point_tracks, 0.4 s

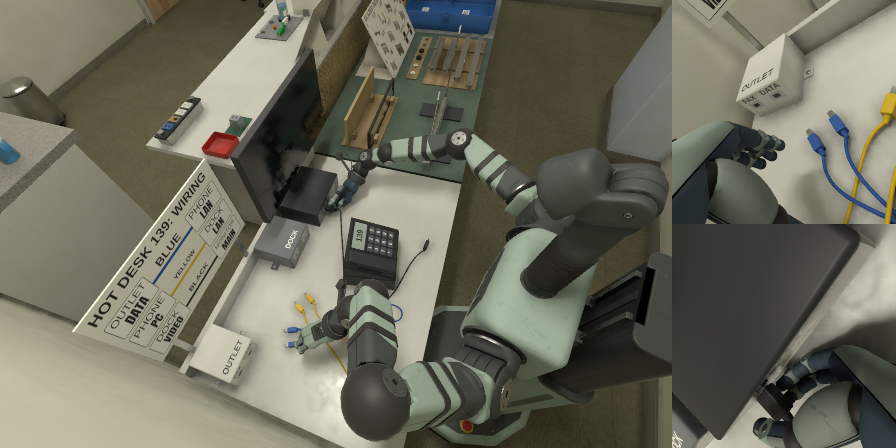R -19 -61 1107, -65 65 -39, -5 48 88, 24, tips 13 25 105, 17 65 102, 4 58 105, -8 28 56. L -44 288 836, 9 48 87, 95 -30 7, 81, tips 13 11 103, 18 -89 104, 3 -89 106, -11 -90 102. Base. Camera 942, -10 -54 -84
0: (351.5, 183.6, 1.154)
1: (329.5, 201.7, 1.088)
2: (329.1, 208.4, 1.126)
3: (0.013, 0.025, 0.105)
4: (0.017, 0.065, 0.102)
5: (0.004, 0.058, 0.105)
6: (-0.008, 0.028, 0.056)
10: (310.3, 325.5, 0.732)
11: (336.3, 328.9, 0.840)
12: (298.8, 341.5, 0.833)
13: (0.013, 0.011, 0.103)
14: (0.018, -0.089, 0.104)
15: (0.003, -0.089, 0.106)
16: (-0.011, -0.090, 0.102)
base: (0.000, 0.000, 0.000)

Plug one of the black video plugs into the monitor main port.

0: (355.1, 182.9, 1.137)
1: (330.1, 201.4, 1.084)
2: (331.1, 208.2, 1.128)
4: (0.017, 0.066, 0.101)
5: (0.002, 0.069, 0.102)
6: (-0.008, 0.027, 0.056)
10: (310.0, 325.0, 0.732)
11: (336.1, 328.5, 0.840)
12: (298.7, 341.1, 0.834)
13: (0.013, 0.010, 0.103)
14: (0.018, -0.089, 0.105)
15: (0.003, -0.089, 0.105)
16: (-0.011, -0.089, 0.103)
